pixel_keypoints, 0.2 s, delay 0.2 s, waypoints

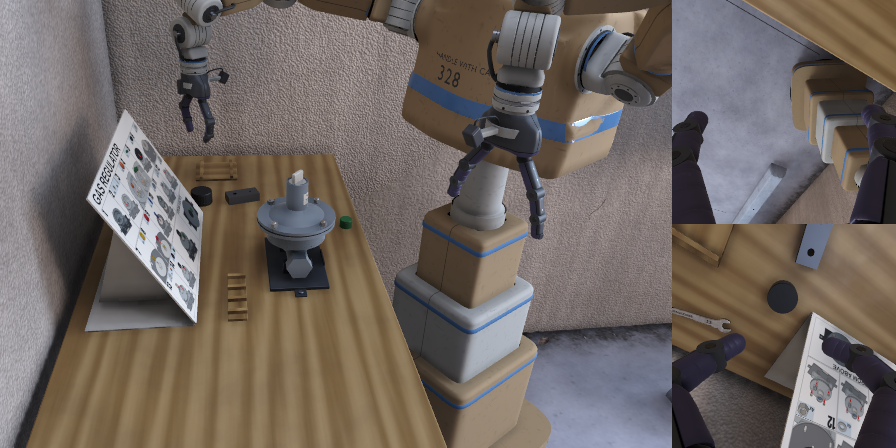R -325 -212 1411, -5 87 50, 63 41 -66, 62, tips 0 -39 139, 0 39 140. L 226 -24 859, -5 87 49, -63 -41 66, 126, tips 0 75 146, 0 -74 147. Base. Camera 714, 5 -87 -49

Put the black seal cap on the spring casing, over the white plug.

R360309511354372512373391510t500500500i500501500 L672356500617446500699506500 B500499501
